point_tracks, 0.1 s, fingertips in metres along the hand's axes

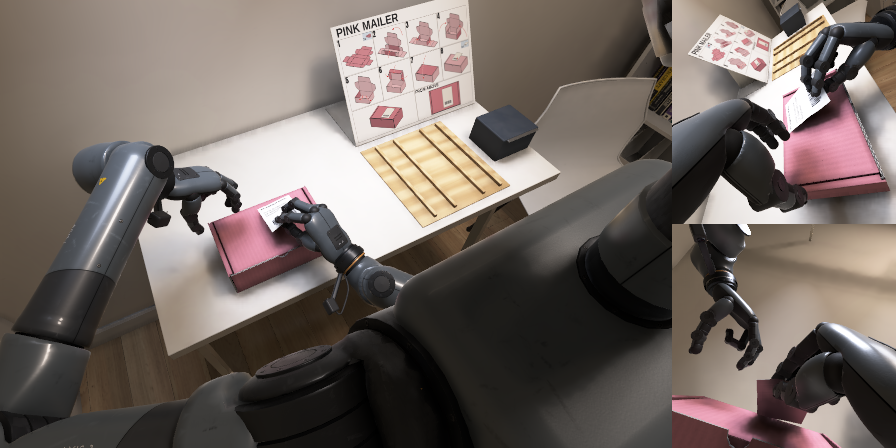R -101 -5 740, -79 -20 58, -14 -86 -49, 0, tips 16 42 123, 24 53 125, 6 57 123, -14 43 57. L -231 -16 717, 0 59 81, -68 60 -43, 60, tips 17 -8 124, 27 -85 125, 6 -85 125, -13 -40 67. Base. Camera 1501, 0 -59 -81
0: (331.4, 233.6, 0.670)
1: (284.9, 224.8, 0.744)
2: (282.8, 216.1, 0.735)
3 thumb: (0.016, 0.042, 0.123)
4 index: (0.024, 0.053, 0.125)
5 middle: (0.006, 0.057, 0.123)
6 ring: (-0.014, 0.043, 0.057)
10: (195.4, 171.0, 0.620)
11: (197.2, 227.2, 0.700)
12: (231.2, 202.6, 0.734)
13 thumb: (0.017, -0.008, 0.124)
14 index: (0.027, -0.085, 0.125)
15 middle: (0.006, -0.085, 0.125)
16 ring: (-0.013, -0.040, 0.067)
base: (0.000, 0.000, 0.000)

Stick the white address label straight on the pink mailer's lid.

0: (327.6, 239.5, 0.670)
1: (281.1, 228.8, 0.743)
2: (279.4, 220.0, 0.733)
3 thumb: (0.017, 0.046, 0.121)
4 index: (0.024, 0.049, 0.123)
5 middle: (0.006, 0.056, 0.122)
6 ring: (-0.013, 0.043, 0.057)
10: (195.1, 170.8, 0.620)
11: (196.9, 227.1, 0.700)
12: (231.0, 202.4, 0.734)
13 thumb: (0.017, -0.008, 0.123)
16 ring: (-0.013, -0.040, 0.066)
